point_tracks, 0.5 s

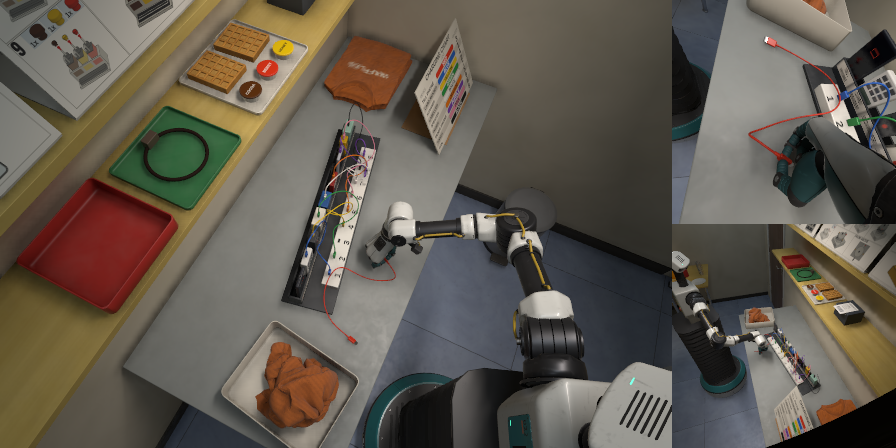R 163 120 1426, 26 35 90, -80 60 0, 0, tips 19 37 106, 19 54 108, 7 45 63, -10 43 56, -21 41 51. Base. Camera 1352, 2 -45 -89
0: (377.9, 248.5, 1.318)
1: (386.6, 257.3, 1.426)
2: (381.7, 260.9, 1.426)
3: (0.019, 0.037, 0.106)
4: (0.019, 0.054, 0.108)
5: (0.007, 0.045, 0.063)
6: (-0.010, 0.043, 0.056)
7: (-0.021, 0.041, 0.051)
base: (0.000, 0.000, 0.000)

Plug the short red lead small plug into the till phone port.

0: (378.5, 236.4, 1.359)
1: (379.4, 251.0, 1.466)
2: (375.9, 255.2, 1.459)
3: (0.019, 0.040, 0.105)
4: (0.019, 0.051, 0.106)
